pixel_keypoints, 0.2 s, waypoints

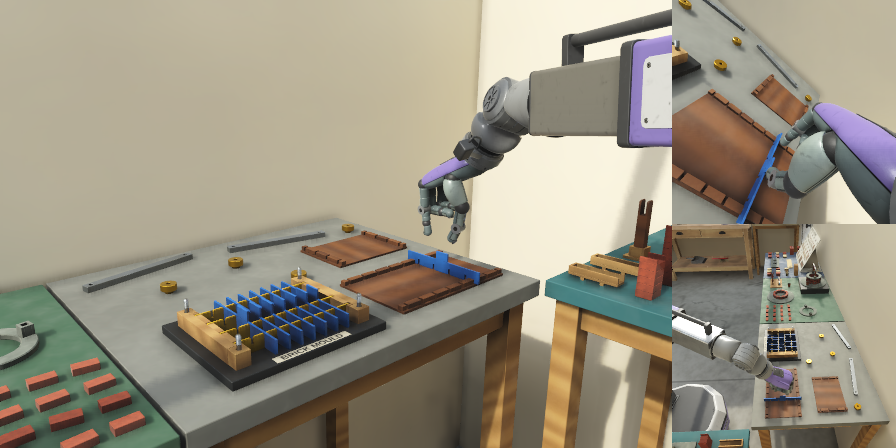R 166 11 927, 1 96 27, -64 -20 75, 17, tips 15 22 122, 15 73 123, 7 36 86, -8 31 78, -18 32 70. Base. Camera 337, -1 -96 -27

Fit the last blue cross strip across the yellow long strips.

R608403508614516509598509505t500500500i500499500m500499498r500499499l500500501 B499500500
